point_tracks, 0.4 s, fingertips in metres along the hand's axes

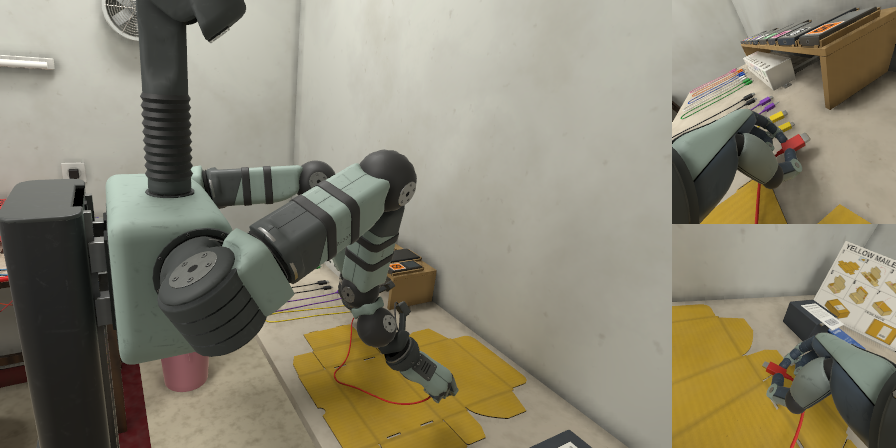R 195 321 849, 22 71 67, 81 25 -53, 3, tips 15 27 90, 15 47 92, 5 38 52, -9 36 47. L 82 248 1190, 38 79 48, 36 35 -86, 5, tips 16 -27 90, 15 -51 92, 6 -38 53, -8 -36 47. Base. Camera 647, 8 -94 -33
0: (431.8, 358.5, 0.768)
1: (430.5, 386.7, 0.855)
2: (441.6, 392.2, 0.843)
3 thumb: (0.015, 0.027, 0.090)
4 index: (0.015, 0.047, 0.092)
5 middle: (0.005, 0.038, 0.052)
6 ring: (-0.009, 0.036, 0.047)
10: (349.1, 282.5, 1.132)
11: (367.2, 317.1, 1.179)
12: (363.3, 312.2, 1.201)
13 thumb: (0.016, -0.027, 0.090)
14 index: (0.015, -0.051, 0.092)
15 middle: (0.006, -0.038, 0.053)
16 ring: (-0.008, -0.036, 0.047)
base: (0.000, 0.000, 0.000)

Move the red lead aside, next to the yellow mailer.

0: (432.7, 363.3, 0.774)
1: (432.0, 391.1, 0.860)
2: (441.6, 395.8, 0.849)
3 thumb: (0.017, 0.033, 0.088)
4 index: (0.017, 0.042, 0.088)
5 middle: (0.005, 0.038, 0.053)
10: (350.7, 287.8, 1.140)
11: (368.2, 321.5, 1.189)
12: (365.1, 317.5, 1.207)
13 thumb: (0.016, -0.039, 0.084)
14 index: (0.018, -0.040, 0.085)
